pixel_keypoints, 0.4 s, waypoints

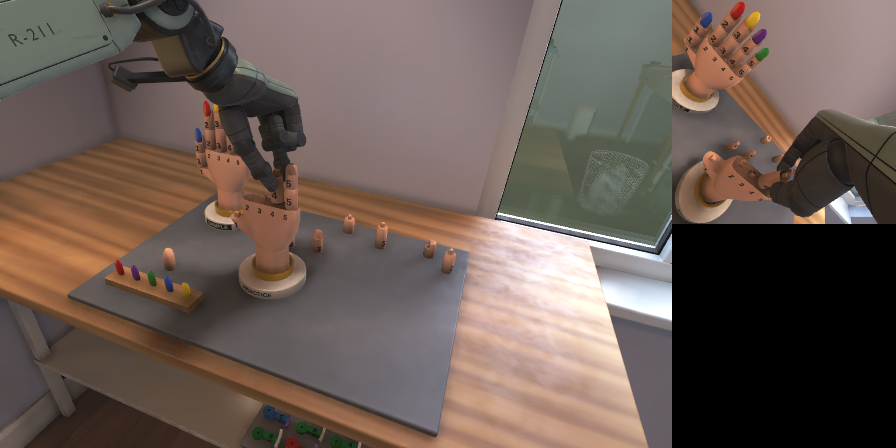R -86 -72 582, 26 88 40, 42 -47 77, 4, tips 18 39 148, 21 71 150, 8 54 76, -14 52 68. Base. Camera 1206, 6 -85 -52

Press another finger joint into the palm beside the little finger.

R412311511436438513443431507t504517495i502484495m500500500r500500500
